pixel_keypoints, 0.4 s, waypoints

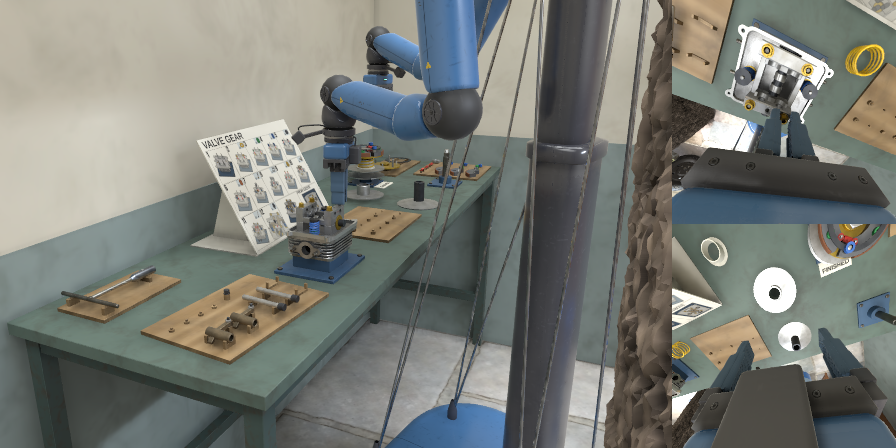R 128 -334 1810, 1 95 30, 60 -24 76, 94. L 7 -58 1287, 0 95 30, 22 -29 93, 14. Base. Camera 484, 0 -95 -30

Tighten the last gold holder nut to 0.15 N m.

R541277500 L502378500497457497508461503 B500500500
